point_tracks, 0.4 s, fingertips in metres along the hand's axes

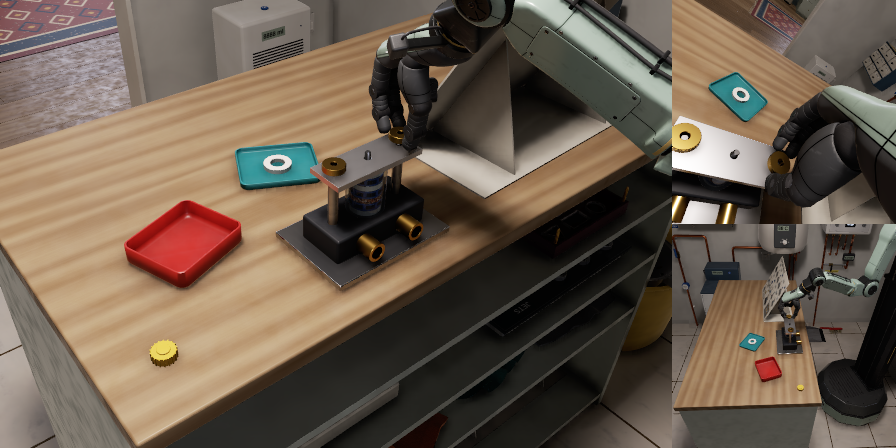R 85 -124 930, -3 79 62, -39 -57 72, 31, tips 19 31 149, 31 82 151, 8 81 150, -13 48 80. Camera 628, 2 -78 -62
0: (408.2, 40.3, 0.856)
1: (409.3, 137.2, 0.911)
2: (391.3, 118.3, 0.948)
3 thumb: (0.019, 0.031, 0.149)
4 index: (0.031, 0.082, 0.151)
5 middle: (0.008, 0.081, 0.150)
6 ring: (-0.013, 0.048, 0.080)

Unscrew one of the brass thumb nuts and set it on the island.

0: (407.2, 40.7, 0.856)
1: (397.3, 136.2, 0.913)
2: (402.0, 119.7, 0.946)
3 thumb: (0.019, 0.036, 0.149)
4 index: (0.031, 0.075, 0.151)
5 middle: (0.008, 0.076, 0.150)
